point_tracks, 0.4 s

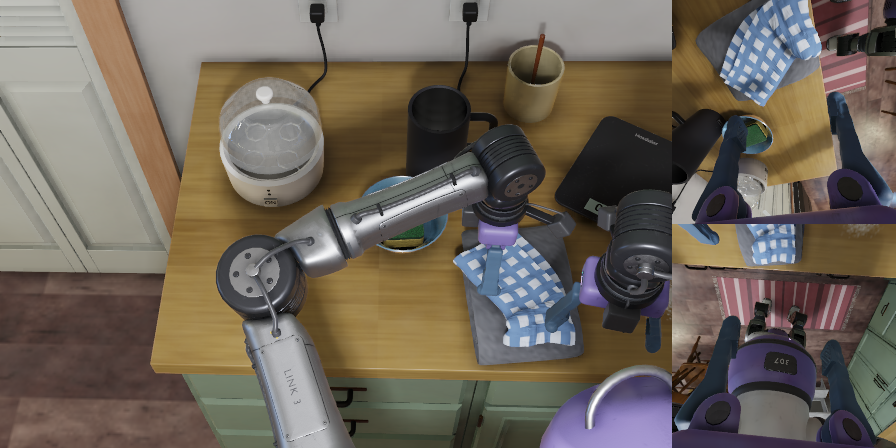R 314 122 998, 5 53 85, 97 18 -17, 100. L 214 38 1179, 5 53 85, -11 85 -52, 100. Camera 1228, -5 -53 -85
0: (626.7, 278.9, 0.896)
1: (550.4, 316.8, 1.008)
2: (654.7, 337.7, 0.988)
10: (498.5, 203.4, 1.077)
11: (488.2, 288.9, 1.148)
12: (489.4, 214.4, 1.210)

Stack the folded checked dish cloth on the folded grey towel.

0: (626.8, 278.9, 0.896)
1: (550.5, 316.9, 1.008)
2: (654.9, 337.6, 0.988)
10: (499.1, 202.0, 1.104)
11: (494.0, 280.6, 1.178)
12: (485.3, 217.5, 1.233)
